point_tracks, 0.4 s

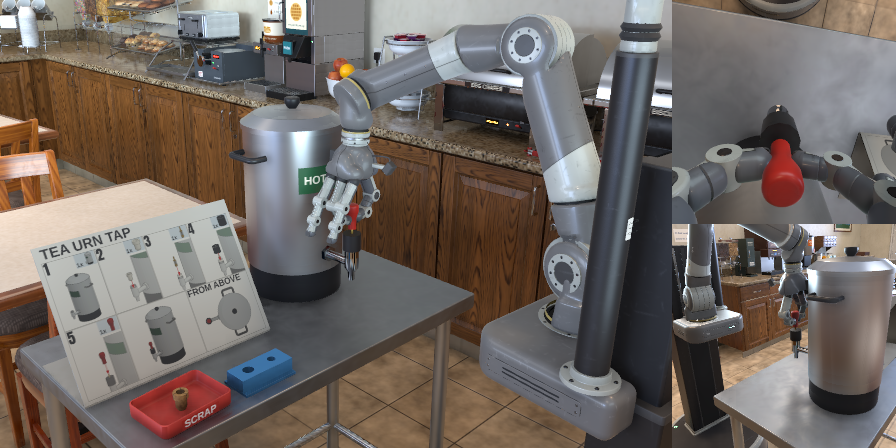R 33 -4 1558, -4 95 31, -65 21 -73, 12, tips 0 -21 157, 30 98 175, 0 14 159, -30 98 176. Camera 759, 0 -94 -35
0: (352.9, 167.7, 1.521)
1: (354.9, 219.5, 1.570)
2: (345.5, 222.5, 1.546)
3: (0.000, -0.021, 0.157)
4: (0.030, 0.098, 0.175)
5: (0.000, 0.014, 0.159)
6: (-0.030, 0.098, 0.176)

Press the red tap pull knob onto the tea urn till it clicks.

0: (352.9, 170.8, 1.523)
1: (353.1, 223.1, 1.568)
2: (347.3, 225.0, 1.553)
3: (0.000, -0.010, 0.152)
4: (0.030, 0.098, 0.176)
5: (0.000, -0.004, 0.149)
